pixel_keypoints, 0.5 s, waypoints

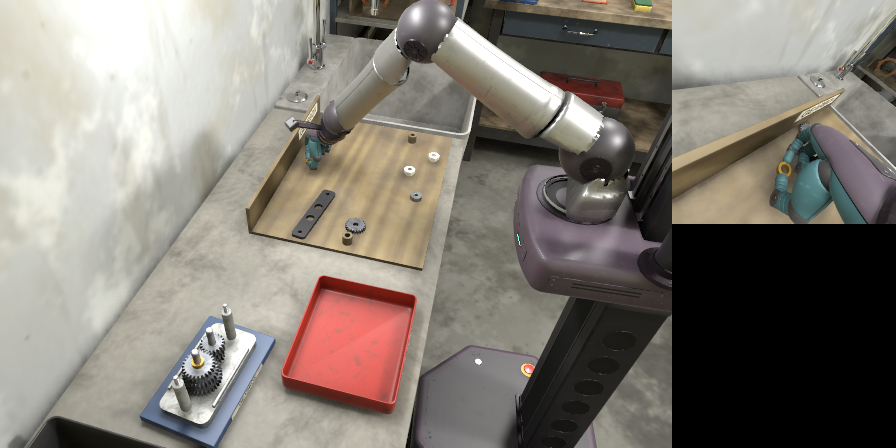R -69 -158 1382, -18 75 64, -22 -66 71, 6, tips 18 31 106, 18 61 108, 7 43 68, -9 40 60, -21 39 55. Base. Camera 1697, 1 -73 -68

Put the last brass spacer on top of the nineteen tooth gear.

R480335485473399487472393483t500501499i500496499m500501499r499501500l500500499 B500500500
